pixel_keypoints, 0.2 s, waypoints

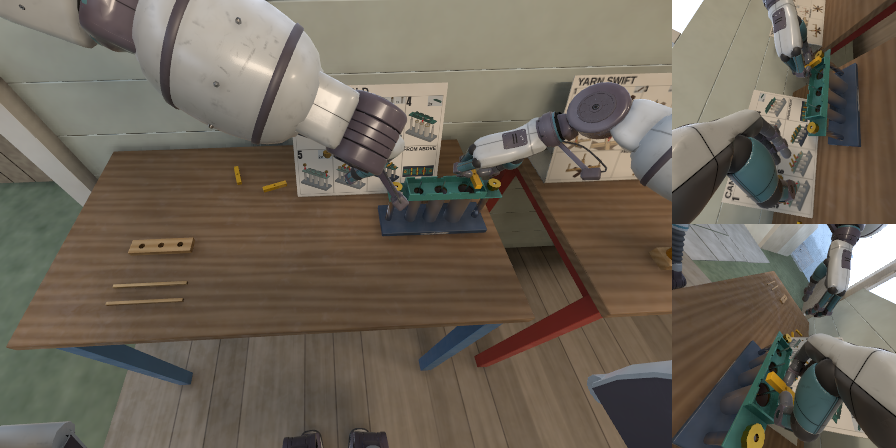R 326 -121 714, -6 23 97, -100 -1 -5, 1, tips 24 42 133, 27 72 135, 9 55 81. L 52 -114 629, -35 25 90, -67 61 -43, 36, tips 22 -30 153, 34 -86 154, 9 -86 154. Base. Head -3 55. Camera 693, 0 -57 -82

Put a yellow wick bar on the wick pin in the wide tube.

R662390502636425501630424502t500502499i500498499m500500501 L552377500514430498532408502t500500500i500500500m500499500 B500500500 E500500
